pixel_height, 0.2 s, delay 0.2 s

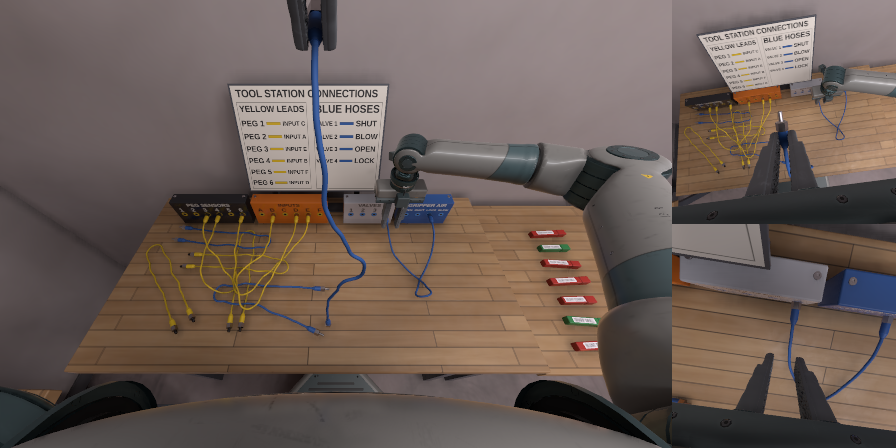R 171 583 454, 0 100 0, 100 0 0, 30. L -18 53 251, 0 91 42, 100 0 0, 12. Base. Head 0 52. Camera 701, 0 79 61, 100 0 0

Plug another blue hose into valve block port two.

R389222118500500500500 L314025648500500500488 B500500500
